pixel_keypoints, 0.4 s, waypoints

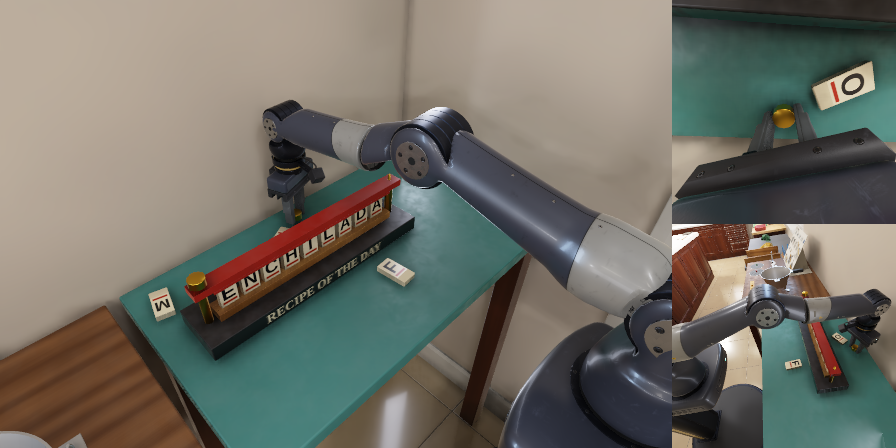R -92 -24 1012, 3 78 62, -47 56 -68, 29. Camera 626, -3 -78 -62

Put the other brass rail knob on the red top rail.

R453408491462470487454483497
